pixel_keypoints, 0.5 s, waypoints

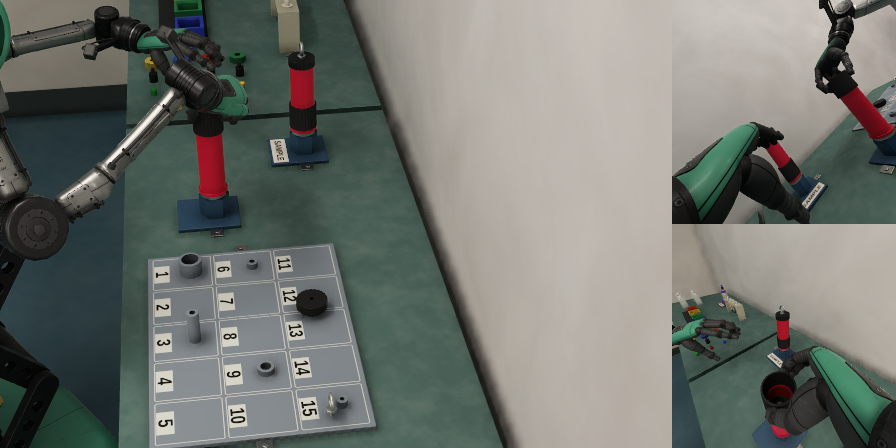R -223 -197 1967, -37 37 85, 79 -36 50, 46, tips 18 15 124, 24 77 125, 7 76 125, -10 43 56, -22 42 51. L -275 -284 2193, 64 75 14, -62 41 67, 96, tips 15 12 123, 21 -106 124, 4 -106 125, -12 -107 122, -28 -104 102. Base. Camera 1184, 0 -82 -58

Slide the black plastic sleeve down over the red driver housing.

R393305510361360511386348507t498545483i498476494m499478493r500499500l501499501 L320211500345304500377260500 B500500500
